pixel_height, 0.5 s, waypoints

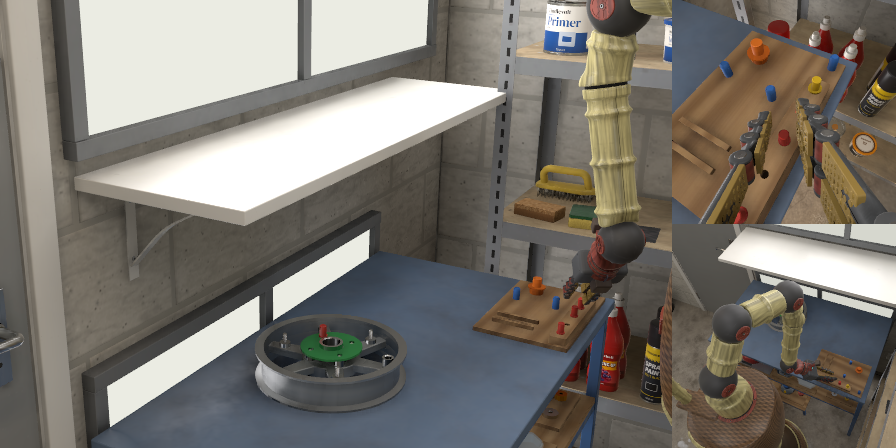R 514 735 1749, -2 67 74, 100 0 3, 26. Base. Camera 819, 1 32 95, 100 -2 0

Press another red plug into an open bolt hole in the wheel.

R576298068 B500500500
